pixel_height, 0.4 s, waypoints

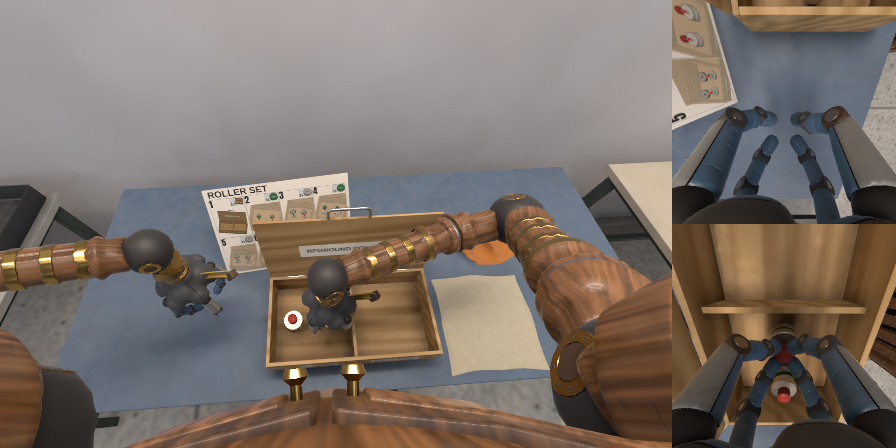R -16 824 203, 0 100 0, -66 0 -75, 19, tips 0 -20 178, 20 0 178, 0 20 178, -20 0 178. L -340 766 234, 1 100 0, 75 -1 -66, 33, tips 0 27 179, 27 0 179, 0 -26 178, -27 0 179. Base. Camera 924, 0 86 52, 100 0 0

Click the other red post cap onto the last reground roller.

R329314097500500500485t500517490i476500486m500477487r523499487 L207297158500500500501t500500500i500500500m500499499r500500500
